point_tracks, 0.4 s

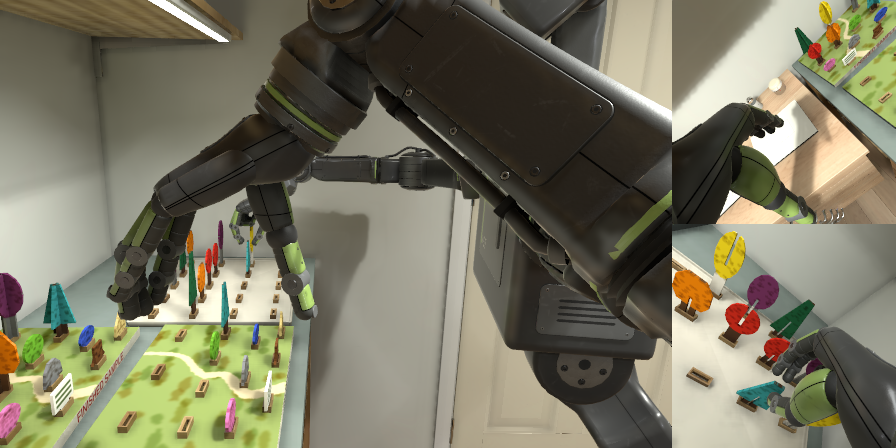R -225 39 1239, -16 96 22, -99 -14 -9, 19, tips 16 29 124, 24 63 125, 6 63 125, -10 40 66, -22 40 59. L -81 55 359, -2 97 24, 99 5 -12, 96, tips 15 12 123, 21 -106 124, 4 -106 125, -13 -107 122, -28 -104 102. Base. Camera 1282, 2 -97 -24
0: (252.7, 192.5, 1.212)
1: (254.5, 239.5, 1.241)
2: (239.2, 237.3, 1.237)
3: (0.016, 0.029, 0.124)
4: (0.024, 0.063, 0.125)
5: (0.006, 0.063, 0.125)
6: (-0.010, 0.040, 0.066)
7: (-0.022, 0.040, 0.059)
10: (219.3, 132.4, 0.331)
11: (302.1, 302.7, 0.352)
12: (150.6, 291.8, 0.366)
13: (0.015, 0.012, 0.123)
14: (0.021, -0.106, 0.124)
15: (0.004, -0.106, 0.125)
16: (-0.013, -0.107, 0.122)
17: (-0.028, -0.104, 0.102)
base: (0.000, 0.000, 0.000)

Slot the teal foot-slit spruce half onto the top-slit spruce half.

0: (253.1, 198.1, 1.216)
1: (252.6, 244.5, 1.243)
2: (241.8, 243.0, 1.241)
3: (0.015, 0.035, 0.124)
4: (0.024, 0.057, 0.125)
5: (0.006, 0.055, 0.125)
7: (-0.021, 0.040, 0.059)
10: (219.3, 132.5, 0.331)
11: (301.9, 302.7, 0.352)
12: (150.5, 291.8, 0.366)
